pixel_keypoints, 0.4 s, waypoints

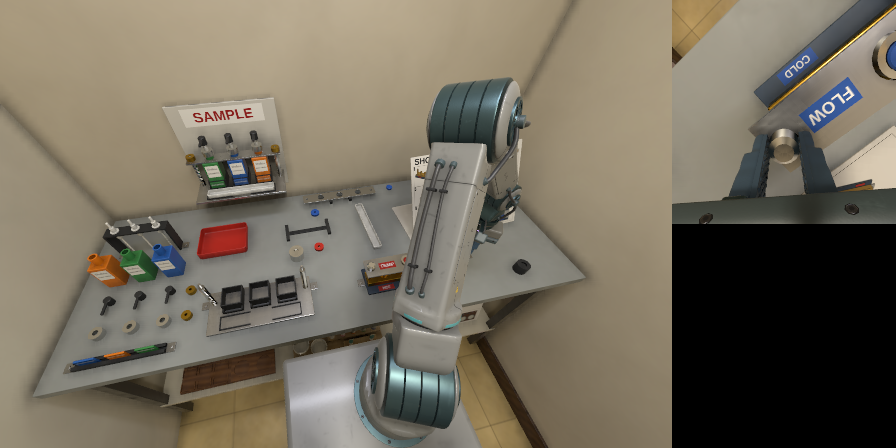R 392 73 784, 0 66 75, -92 -29 26, 24. Base. Head -12 49. Camera 737, 0 -66 -75

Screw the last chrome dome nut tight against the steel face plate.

R643495500636538498616530503 B500500500
